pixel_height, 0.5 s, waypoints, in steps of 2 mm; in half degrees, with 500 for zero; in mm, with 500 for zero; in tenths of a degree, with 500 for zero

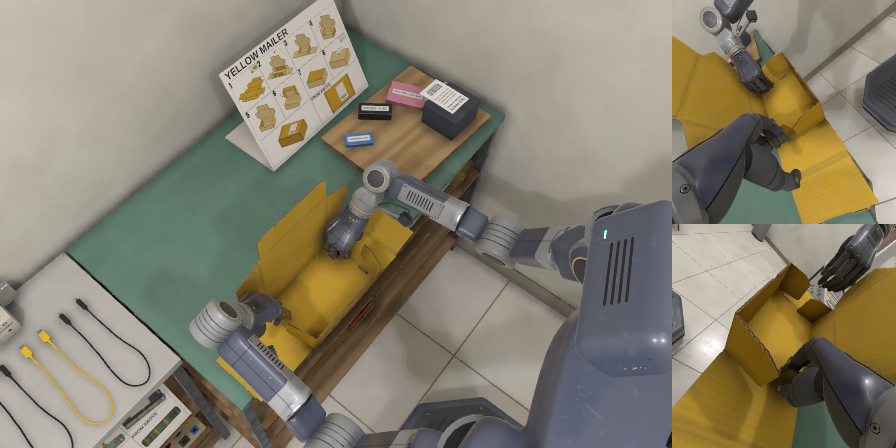R 20 1241 691, -8 99 6, -66 -1 -75, 0, tips 13 38 124, 20 50 125, 5 52 124, -13 52 121, -26 53 109. L -153 1157 455, -11 99 -5, -60 -10 -79, 47, tips 18 -17 124, 21 -80 125, 4 -78 125, -13 -78 121, -28 -78 109. Base. Camera 2039, 0 85 53, 100 0 0

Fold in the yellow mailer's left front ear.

R344254393499500499500t504515495i500492497m500499500r500498499l499499500 L280305444512501495502t497503500i500501500m500498501r500498501l501497500 B500500500
